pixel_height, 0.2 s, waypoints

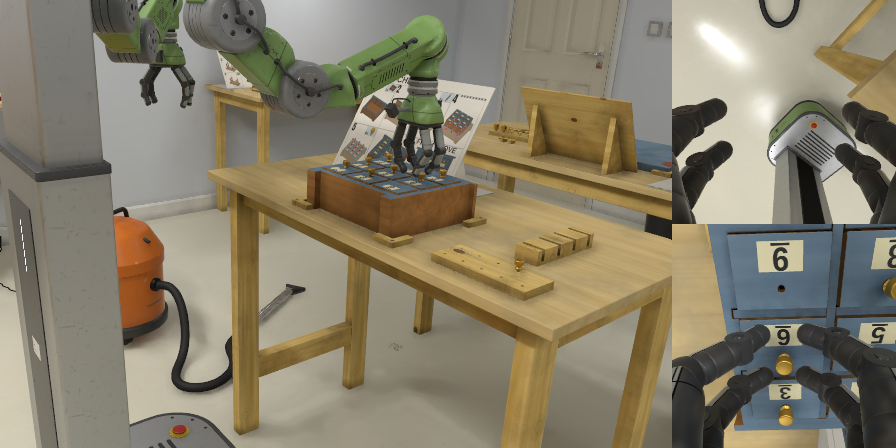R 178 310 1289, 0 100 1, -61 0 79, 19, tips 18 -17 147, 18 18 146, -18 17 146, -18 -17 146. L -441 260 1736, 0 100 0, 98 0 -21, 83, tips 18 49 146, 18 -50 146, -18 -49 147, -18 50 147. Base. Camera 435, 1 32 95, 100 -4 0

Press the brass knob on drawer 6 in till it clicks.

R416164129500500500493t500505500i500496500m500495500r500505500 L168100175500500500501t500501500i500500500m500499499r500501500
